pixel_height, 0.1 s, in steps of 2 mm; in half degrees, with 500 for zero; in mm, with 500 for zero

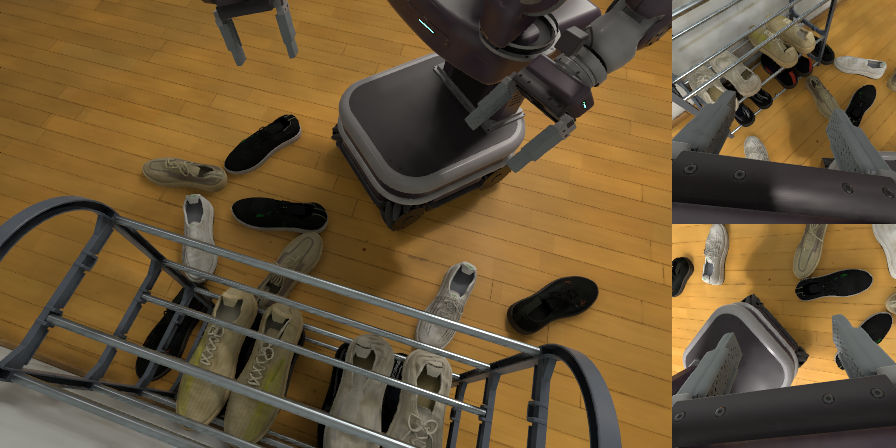R -129 494 592, 21 93 -29, -96 25 11, 94. L 238 467 372, -69 60 -41, -38 18 91, 94. Camera 1063, 0 90 44, 100 0 0

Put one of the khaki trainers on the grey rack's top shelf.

R266062273 L489148287500500500500
